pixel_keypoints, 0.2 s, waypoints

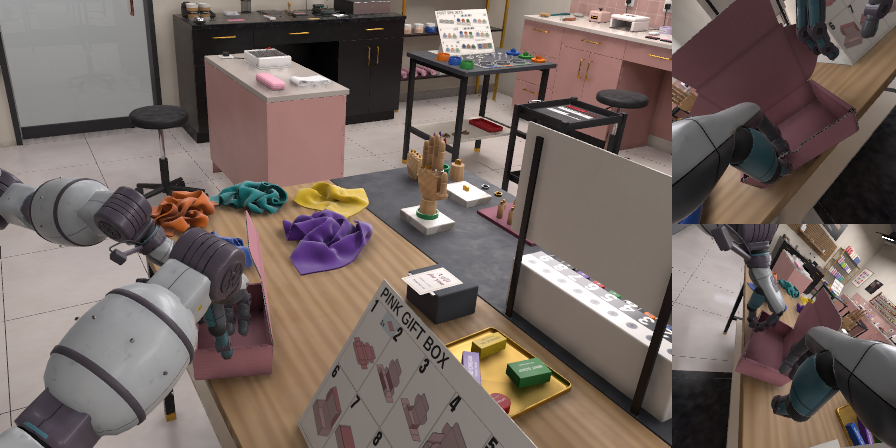R -182 195 1082, 5 88 47, 6 -48 88, 40, tips 22 28 153, 30 88 155, 5 89 155. L -289 183 1288, -1 89 45, -99 6 -12, 0, tips 22 -48 153, 30 -66 155, 6 -67 154. Base. Camera 794, 3 -90 -44

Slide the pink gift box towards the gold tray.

R385580500390685498398650502t500500500i500501500m500500500 L354556500353632500366631500t505464483i498526487m501511495 B500500500
